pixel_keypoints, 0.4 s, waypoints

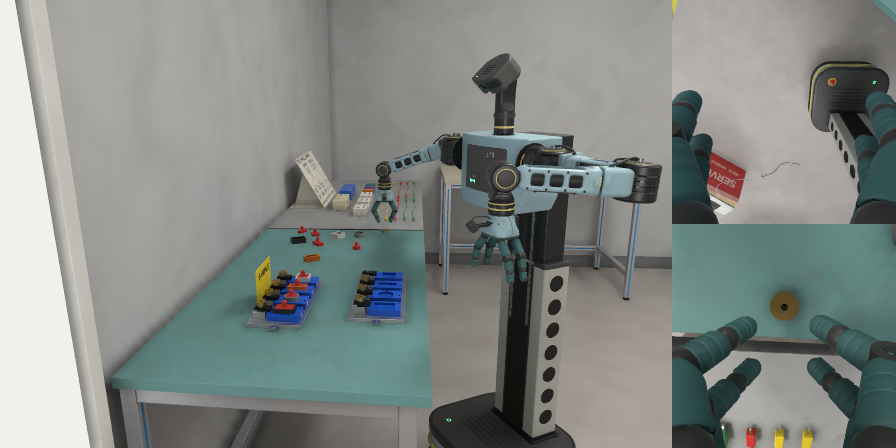R 215 -23 2312, 3 97 25, -100 1 8, 36, tips 18 -27 131, 19 26 131, -19 26 131, -19 -26 131. L 384 105 1235, 3 97 25, -37 -22 90, 112, tips 19 66 131, 19 -66 131, -19 -66 131, -19 66 131. Base. Camera 621, -3 -97 -25

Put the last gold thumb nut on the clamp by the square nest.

R547465505554505504540505505t500500500i500500500m500500500r500500500 L662491500642553500678578500 B500500500
